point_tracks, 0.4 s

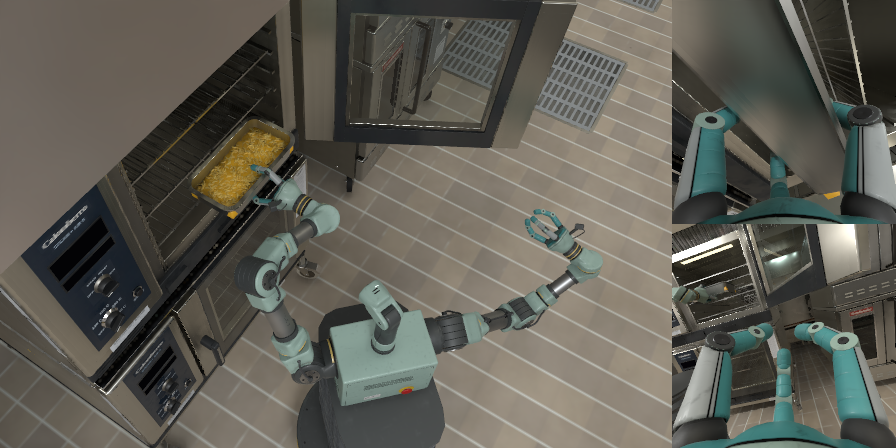R 654 -18 2049, -77 -64 1, 19 -21 96, 30, tips 0 -23 147, 19 12 147, -20 11 147. L -232 -138 1780, -84 -51 18, 11 -49 -86, 58, tips 0 37 146, 24 -28 146, -25 -28 146. Camera 2709, 2 -54 -84
0: (560.6, 240.8, 2.048)
1: (533.6, 219.0, 2.026)
2: (531.8, 216.0, 2.073)
3: (0.000, -0.023, 0.147)
4: (0.019, 0.012, 0.147)
5: (-0.020, 0.011, 0.147)
10: (288.5, 196.0, 1.757)
11: (254.1, 167.1, 1.746)
12: (254.2, 182.3, 1.813)
13: (0.000, 0.037, 0.146)
14: (0.024, -0.028, 0.146)
15: (-0.025, -0.028, 0.146)

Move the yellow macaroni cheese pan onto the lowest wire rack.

0: (556.1, 248.0, 2.086)
1: (529.5, 226.6, 2.064)
2: (527.9, 223.5, 2.112)
3: (0.000, -0.023, 0.146)
4: (0.019, 0.012, 0.146)
5: (-0.020, 0.011, 0.146)
10: (289.3, 205.0, 1.795)
11: (255.8, 177.8, 1.787)
12: (255.4, 189.4, 1.842)
13: (0.000, 0.032, 0.145)
14: (0.020, -0.012, 0.144)
15: (-0.021, -0.012, 0.144)
